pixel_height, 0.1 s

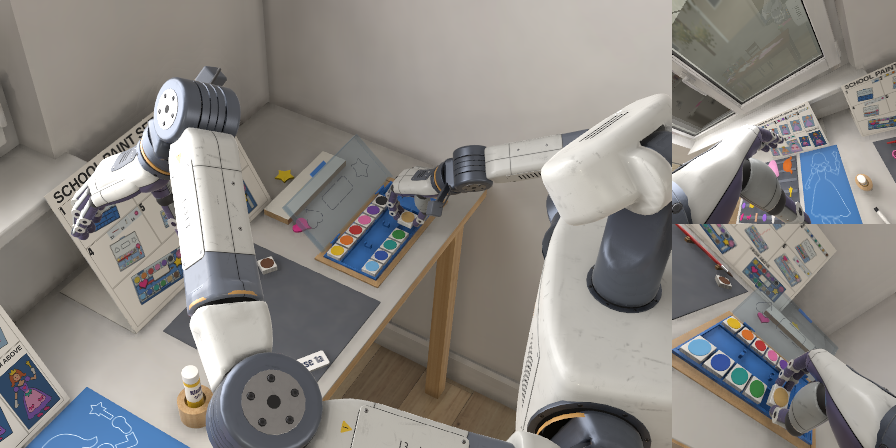R 127 1272 1348, -6 99 14, -84 -12 53, 25, tips 15 25 124, 23 64 126, 6 65 125, -10 42 56, -22 42 51. L -251 792 827, 0 100 0, 98 0 -21, 96, tips 15 12 123, 21 -106 124, 4 -106 125, -13 -107 122, -28 -104 102. Base. Camera 1310, -1 69 72, 100 1 0

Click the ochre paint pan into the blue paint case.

R407215035500500500485t502520495i499489497m500491496r500500500l501499501 L136223518 B500500500
